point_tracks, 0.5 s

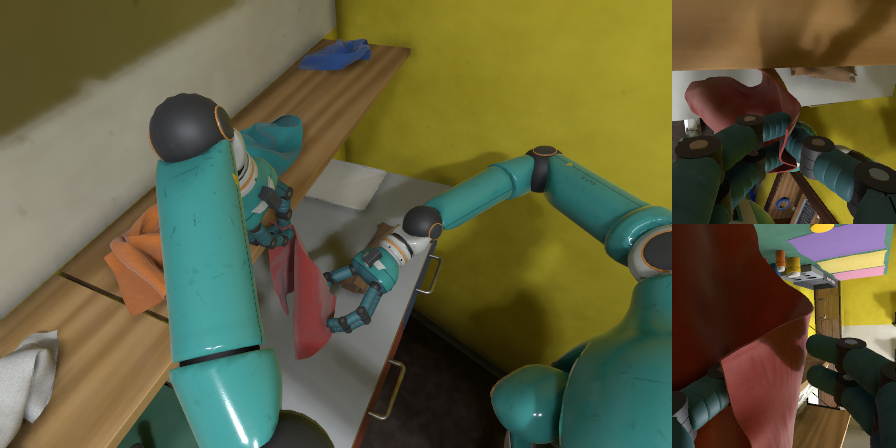R -14 153 687, -74 65 -20, 62 52 -59, 30, tips 0 -24 146, 12 23 147, -12 23 147. L -80 6 583, 23 38 89, 38 -88 28, 0, tips 0 8 145, 12 -3 146, -12 -3 148. Base. Camera 1659, -7 -70 -71
0: (377.1, 265.7, 0.711)
1: (318.4, 303.0, 0.702)
2: (336.0, 322.1, 0.672)
3: (0.000, -0.024, 0.146)
4: (0.012, 0.023, 0.147)
5: (-0.012, 0.023, 0.147)
10: (244.2, 188.9, 0.476)
11: (282.9, 220.8, 0.586)
12: (277.2, 233.0, 0.580)
13: (0.000, 0.008, 0.145)
14: (0.012, -0.003, 0.146)
15: (-0.012, -0.003, 0.148)
base: (0.000, 0.000, 0.000)

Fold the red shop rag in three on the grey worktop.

0: (377.2, 265.6, 0.711)
1: (318.5, 303.0, 0.702)
2: (336.1, 322.1, 0.672)
3: (0.000, -0.024, 0.145)
4: (0.012, 0.022, 0.147)
5: (-0.012, 0.022, 0.146)
10: (244.1, 188.8, 0.476)
11: (282.9, 220.8, 0.586)
12: (277.2, 232.9, 0.580)
13: (0.000, -0.005, 0.139)
14: (0.012, 0.005, 0.142)
15: (-0.012, 0.010, 0.142)
